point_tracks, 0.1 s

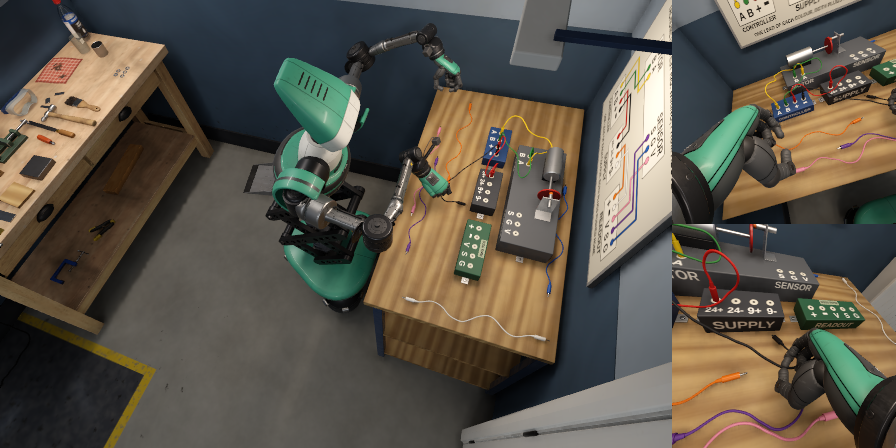R 401 -131 1521, 35 23 91, 62 67 -41, 0, tips 18 38 106, 19 52 108, 7 45 63, -10 43 56, -22 42 51. L 417 -502 1529, -1 74 67, -96 -19 20, 9, tips 17 -30 106, 18 -64 108, 6 -44 74, -10 -40 66, -22 -39 59. Base. Camera 1347, -11 -49 -86
0: (437.1, 177.8, 1.412)
1: (438.9, 186.7, 1.525)
2: (442.7, 190.1, 1.517)
3: (0.018, 0.038, 0.106)
4: (0.019, 0.052, 0.108)
5: (0.007, 0.045, 0.063)
6: (-0.010, 0.043, 0.056)
7: (-0.022, 0.042, 0.051)
10: (450.9, 59.3, 1.449)
11: (440.7, 90.8, 1.532)
12: (448.5, 91.8, 1.527)
13: (0.017, -0.030, 0.106)
14: (0.018, -0.064, 0.108)
15: (0.006, -0.044, 0.074)
16: (-0.010, -0.040, 0.066)
17: (-0.022, -0.039, 0.059)
base: (0.000, 0.000, 0.000)

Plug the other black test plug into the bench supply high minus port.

0: (436.4, 179.7, 1.422)
1: (438.2, 188.4, 1.535)
2: (442.1, 191.8, 1.527)
3: (0.018, 0.045, 0.102)
4: (0.021, 0.043, 0.103)
7: (-0.021, 0.041, 0.051)
10: (450.9, 59.3, 1.449)
11: (440.8, 90.8, 1.532)
12: (448.4, 91.8, 1.526)
14: (0.017, -0.064, 0.108)
15: (0.006, -0.043, 0.074)
17: (-0.021, -0.039, 0.059)
